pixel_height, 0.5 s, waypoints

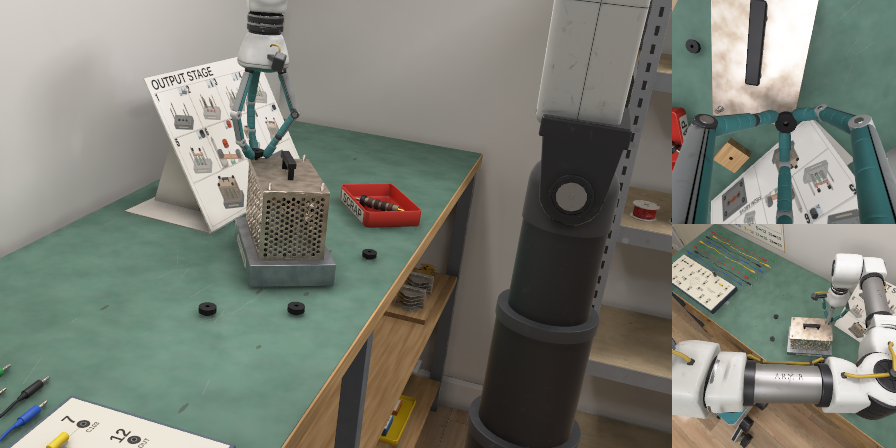R -99 385 1324, 0 100 0, -99 0 14, 19, tips 0 -14 198, 15 9 199, -13 9 199. Base. Camera 560, 3 36 93, 100 -9 0

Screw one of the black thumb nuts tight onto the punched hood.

R258151175499557500485t501511497i477490491m520490492
